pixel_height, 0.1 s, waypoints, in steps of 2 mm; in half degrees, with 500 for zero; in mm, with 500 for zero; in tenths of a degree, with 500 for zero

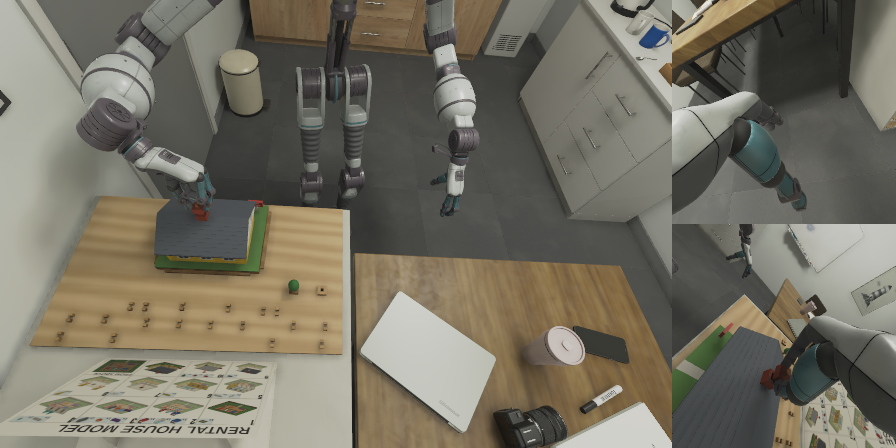R -296 708 466, 10 94 -32, 99 -13 -6, 9, tips 22 39 152, 23 80 154, 9 56 78. L 512 1040 778, -12 99 12, -23 -15 96, 119, tips 22 14 152, 30 -130 154, 6 -130 154. Base. Camera 1661, 7 85 52, 100 -8 0

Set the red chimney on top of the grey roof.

R196205474500500499491t501508498i501493499m500500500 L438196310499500500500 B500500500
